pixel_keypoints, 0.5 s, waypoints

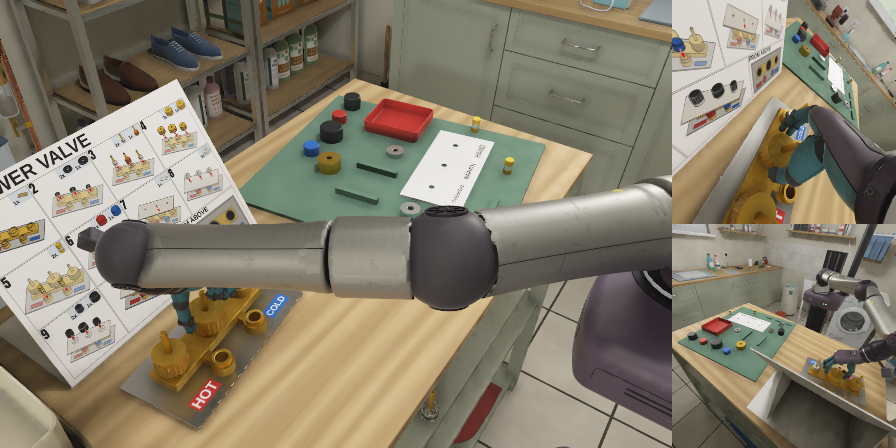R -195 124 877, 0 77 64, 44 -58 69, 60, tips 13 8 124, 24 82 125, 7 83 126, -10 42 56, -22 42 51. Base. Camera 1577, 0 -77 -64

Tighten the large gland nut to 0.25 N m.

R358534499382649499360597499t502499500i500504500m500503500r500498507l501498507 B500500500
